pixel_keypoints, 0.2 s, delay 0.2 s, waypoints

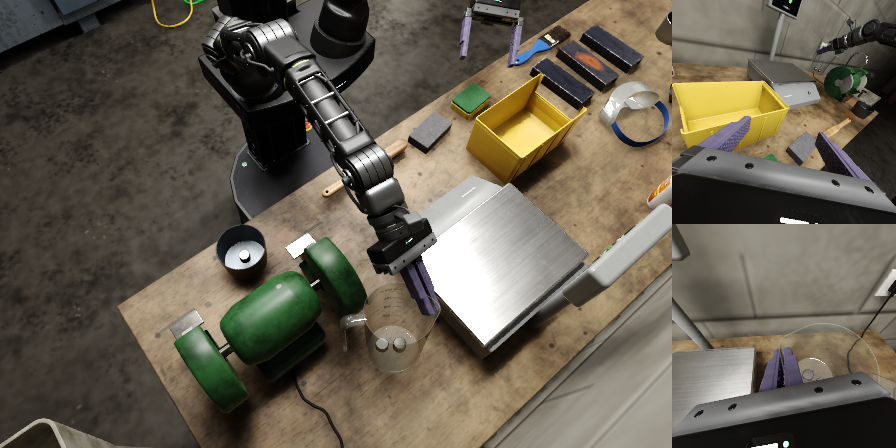R 162 142 845, 42 88 23, -74 48 -47, 5. L 370 -406 1186, -14 99 -3, -99 -14 -6, 110. Camera 1044, 0 -46 -89

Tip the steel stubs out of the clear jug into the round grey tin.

R562489434587587431581595428 L656179500624244500675257500
